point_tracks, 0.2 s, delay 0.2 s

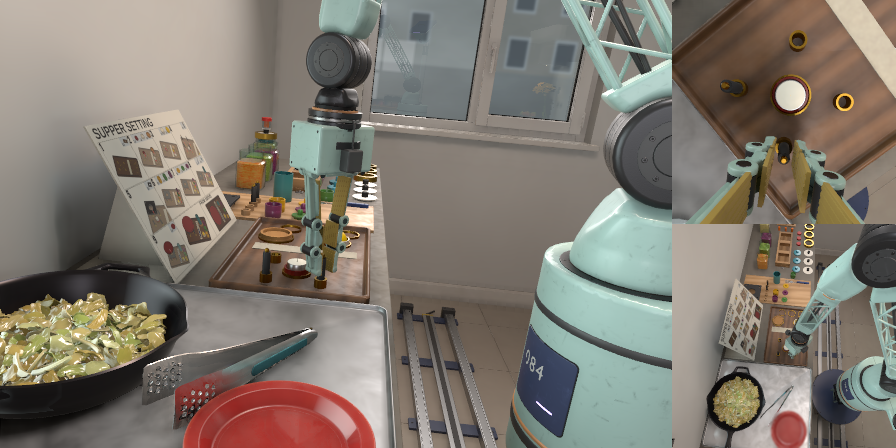R -24 63 922, -9 96 28, 76 -12 64, 23. Base. Camera 385, 9 -96 -28
0: (327.0, 193.0, 0.888)
1: (312.0, 260.2, 0.908)
2: (330.4, 256.3, 0.935)
base: (0.000, 0.000, 0.000)

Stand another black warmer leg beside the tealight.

0: (327.6, 184.5, 0.884)
1: (312.5, 252.2, 0.904)
2: (331.0, 248.6, 0.931)
